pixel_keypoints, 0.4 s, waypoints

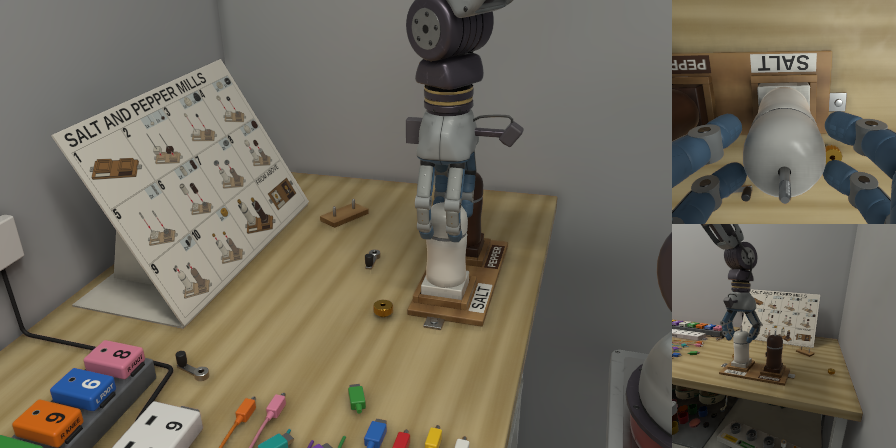R 147 -8 911, 6 90 44, -34 43 -84, 53, tips 19 -35 146, 18 35 146, -18 35 147, -18 -35 146. Base. Camera 1376, -6 -90 -44

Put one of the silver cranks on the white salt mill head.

R606292470612415470602445472t500500500i500500500m500500500r500500500
